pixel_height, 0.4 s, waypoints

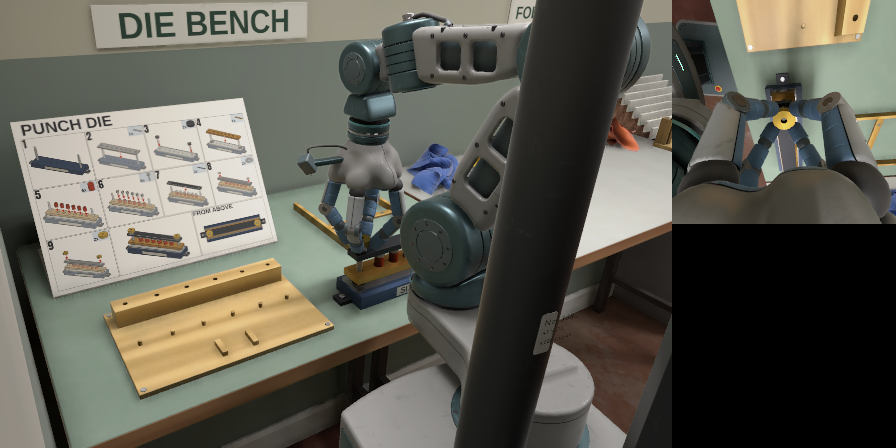R 56 404 772, 0 100 0, 30 0 96, 25, tips 0 -22 155, 22 0 156, 0 22 156, -22 0 156. Base. Camera 514, 2 44 90, 100 -4 0

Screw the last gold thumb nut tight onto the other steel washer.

R360236111500605500485t500508496i485500493m500486494r514500493 B500500500
